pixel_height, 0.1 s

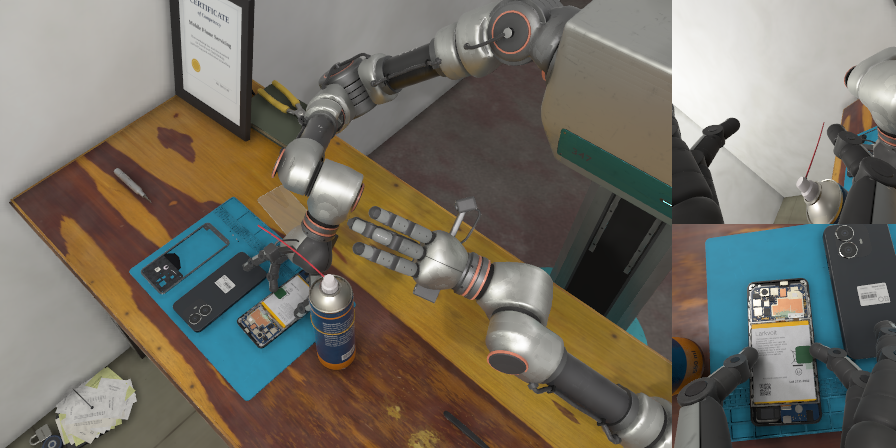R -127 951 545, -41 84 -36, -66 0 76, 53, tips 0 -36 145, 23 91 138, 0 35 147, -23 104 128. L 4 667 488, -90 -25 35, 1 80 60, 92, tips 0 55 145, 23 -103 129, 0 -54 146, -23 -103 129. Camera 975, -3 80 59, 100 4 0

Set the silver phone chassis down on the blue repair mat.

R286296024500500500505t500497500i500500500m500503500r500500500 L359225308500500500501t500500500i500500500m500500500r500500500
